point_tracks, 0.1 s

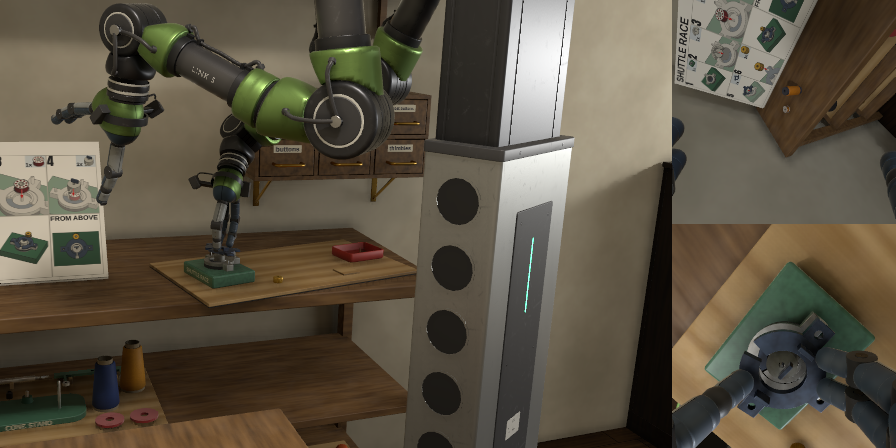R -239 37 1645, -15 98 16, 12 -14 98, 42, tips 0 -29 145, 12 30 146, -12 29 147. L -397 -107 1246, -64 49 59, 47 86 -20, 126, tips 0 75 145, 12 -74 147, -12 -74 147. Base. Camera 512, 5 -97 -23
0: (227.3, 183.8, 1.626)
1: (216.1, 243.1, 1.615)
2: (223.9, 238.2, 1.675)
3: (0.000, -0.029, 0.145)
4: (0.012, 0.030, 0.146)
5: (-0.012, 0.029, 0.147)
10: (119.5, 111.2, 1.175)
11: (102.3, 194.3, 1.232)
12: (64.0, 116.3, 1.260)
13: (0.000, 0.075, 0.145)
14: (0.012, -0.074, 0.147)
15: (-0.012, -0.074, 0.147)
base: (0.000, 0.000, 0.000)

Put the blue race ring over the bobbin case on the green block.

0: (225.1, 184.6, 1.624)
1: (216.0, 243.5, 1.621)
2: (221.8, 239.6, 1.667)
3: (0.000, -0.014, 0.141)
4: (0.012, 0.018, 0.143)
5: (-0.012, 0.017, 0.144)
10: (119.4, 111.2, 1.175)
11: (102.3, 194.3, 1.232)
12: (64.0, 116.3, 1.260)
